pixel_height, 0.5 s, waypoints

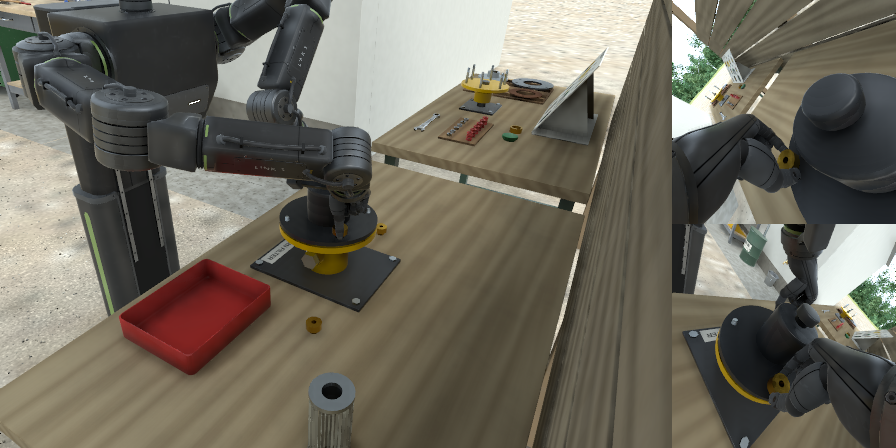R 25 433 714, 0 100 1, 11 -1 99, 11, tips 12 24 104, 13 57 105, 6 38 53, -9 36 47, -18 35 42. L -18 434 870, 0 100 0, -81 0 -58, 12, tips 13 -23 104, 12 -58 105, 5 -37 53, -8 -35 47, -18 -35 43. Base. Camera 572, 2 51 86, 100 -4 0

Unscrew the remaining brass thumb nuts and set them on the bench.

R338227139498612501505t500497500i500503500m500500501r500500500l500500500 L318187139500612501505t500504500i500497500m500500500r500501500l500500500 B500500500
